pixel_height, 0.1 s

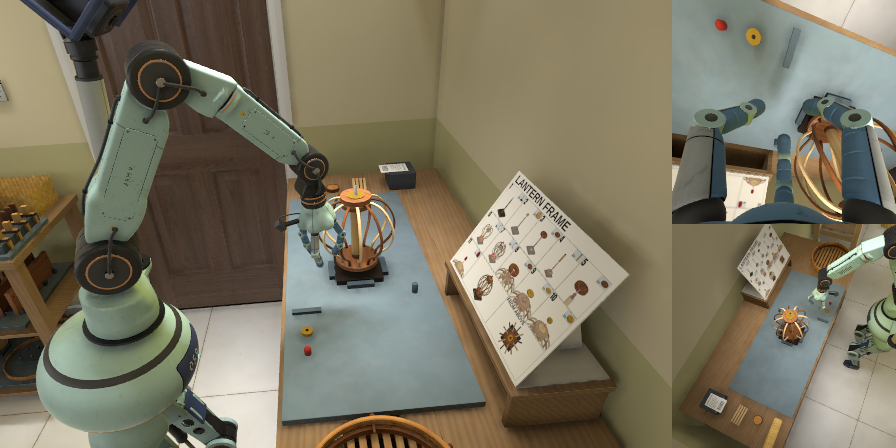R -64 639 914, 6 100 4, 15 -5 99, 50, tips 0 -33 147, 29 16 146, -29 17 147. Base. Camera 851, -2 52 86, 100 5 0

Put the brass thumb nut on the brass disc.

R318266185497467500500t500500500i500500500m500500500 B500500500
